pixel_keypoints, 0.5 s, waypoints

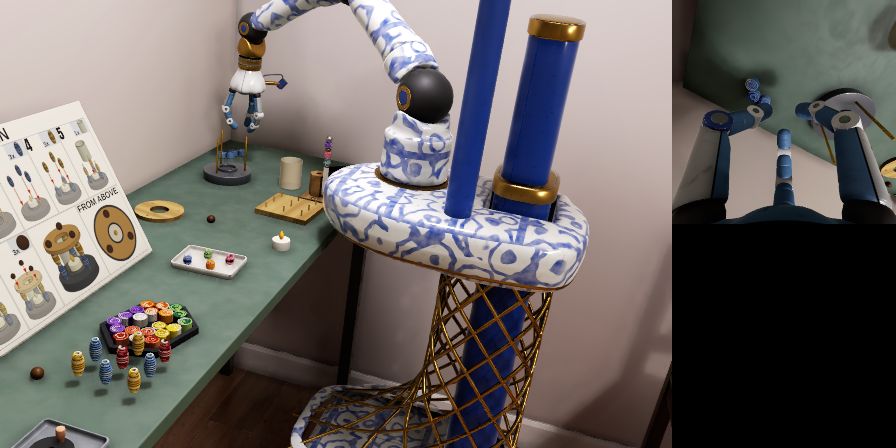R -240 -261 1901, -14 90 42, -24 38 -89, 32, tips 0 -24 146, 20 12 146, -21 12 146. Base. Camera 1405, 10 -92 -39

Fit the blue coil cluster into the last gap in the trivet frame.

R401315542401376538394381543i500500500m500500500
